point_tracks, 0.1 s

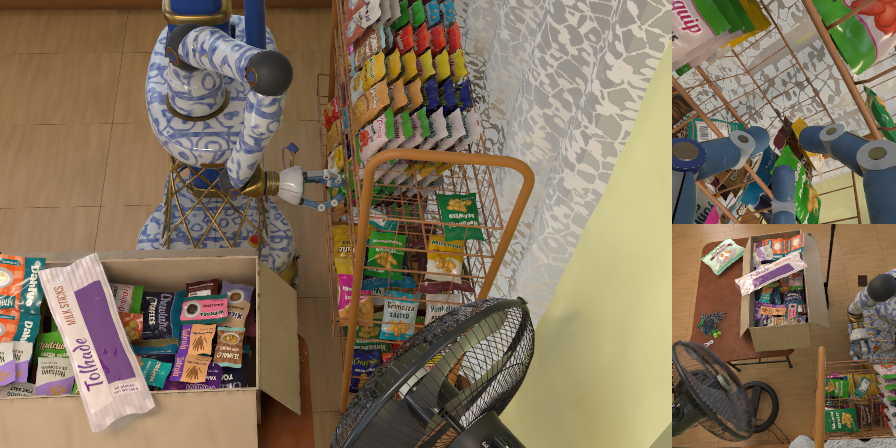R 5 -87 2003, 97 6 24, 20 43 -88, 26, tips 0 -21 146, 18 11 147, -19 10 146. Camera 1638, 4 -61 -79
0: (288.2, 183.8, 1.974)
1: (335.1, 183.4, 2.024)
2: (338.8, 190.8, 1.983)
3: (0.000, -0.021, 0.146)
4: (0.018, 0.011, 0.147)
5: (-0.019, 0.010, 0.146)

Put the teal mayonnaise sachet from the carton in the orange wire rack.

0: (275.7, 180.5, 1.958)
1: (322.1, 180.8, 2.013)
2: (326.5, 188.4, 1.974)
